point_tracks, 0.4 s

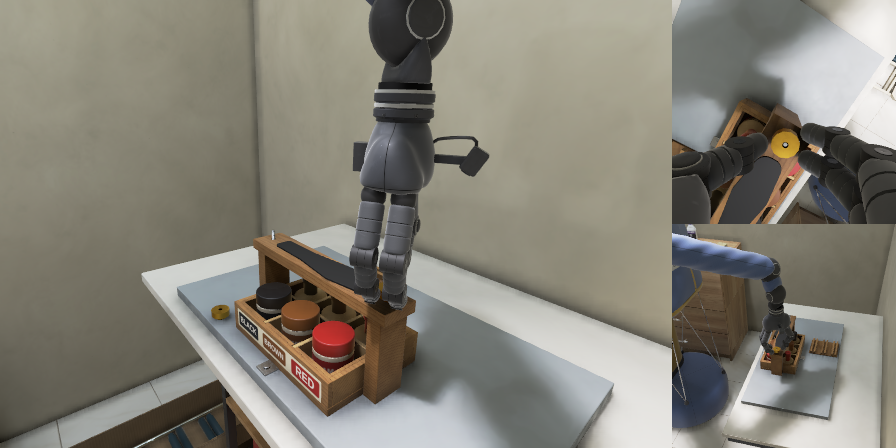R 63 63 438, -2 95 31, -39 28 -88, 31, tips 0 -28 177, 15 26 178, -15 26 178. Base. Camera 376, 3 -95 -31
0: (397.6, 174.8, 0.400)
1: (395.5, 269.1, 0.460)
2: (383.9, 287.3, 0.415)
3: (0.000, -0.028, 0.177)
4: (0.015, 0.026, 0.178)
5: (-0.015, 0.026, 0.178)
base: (0.000, 0.000, 0.000)

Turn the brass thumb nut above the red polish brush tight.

0: (396.1, 175.0, 0.400)
1: (376.9, 269.0, 0.460)
2: (400.6, 287.7, 0.416)
